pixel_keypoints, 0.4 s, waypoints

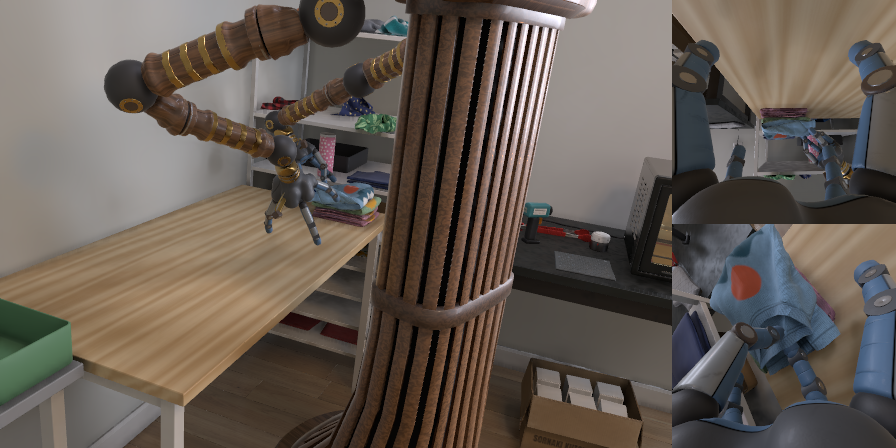R -53 -141 2121, 59 81 0, -72 52 45, 0, tips 0 -11 178, 115 0 177, 1 3 173, -115 0 177. L -99 -33 1740, 15 55 82, -90 42 -12, 195, tips 0 110 179, 110 0 179, 0 -110 179, -110 0 179. Base. Camera 1427, 9 -94 -32

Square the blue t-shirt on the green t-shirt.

R466400500t500498500i520500489m499508504r477500487 L458446500t500501500i500500500m500500500r500500500 B500500500
